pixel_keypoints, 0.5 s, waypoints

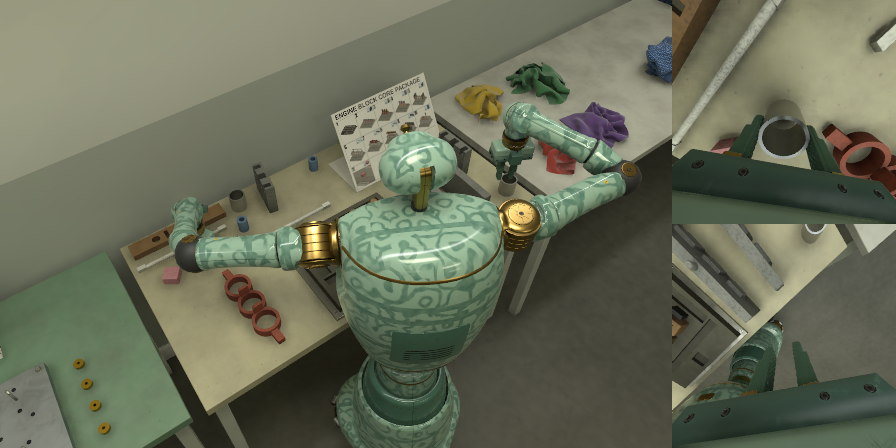R 496 -145 1567, 4 65 76, 99 -9 3, 24. L -432 101 1741, 4 66 75, 90 30 -31, 56. Base. Camera 2221, -4 -65 -76

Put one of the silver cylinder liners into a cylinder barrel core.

R675378500 L395466462410511463394499465 B500500500
